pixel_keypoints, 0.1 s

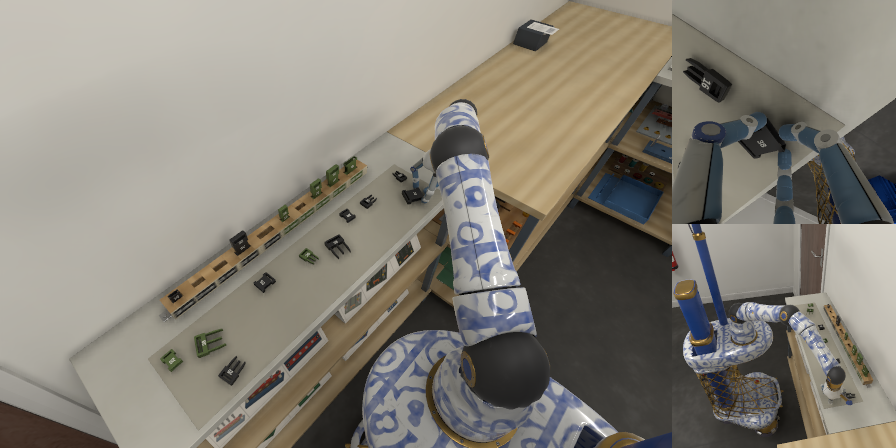R 264 -99 1087, -18 68 71, 73 58 -37, 31, tips 0 -31 146, 2 1 143, -32 19 148. Base. Camera 793, -2 -64 -77

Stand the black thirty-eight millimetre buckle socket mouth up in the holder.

R600397485580441486590451492t500505499i500501500m505493498 B500500500
